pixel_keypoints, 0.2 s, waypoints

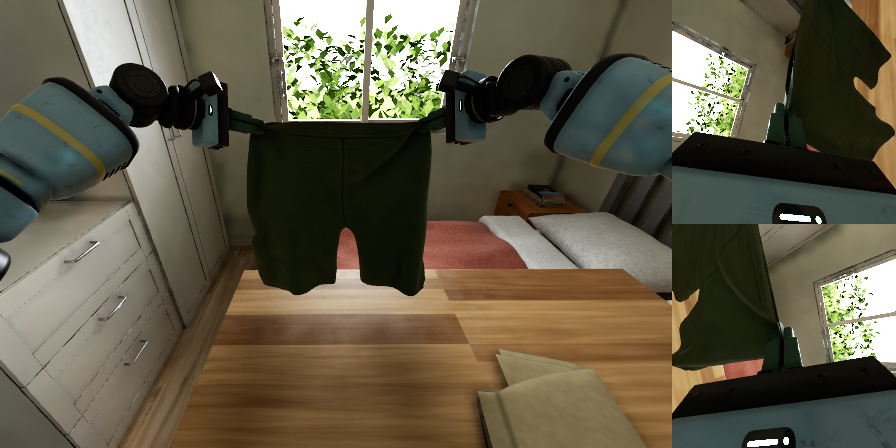R 183 -204 593, -45 -3 89, -2 -100 -5, 3. L -161 -199 592, 67 -3 74, 1 100 4, 3. Base. Head 0 30. Camera 629, 0 -87 -50

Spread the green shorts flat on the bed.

R639320498588356498588344499 L360331499420359499421347499 B499500500 E500497
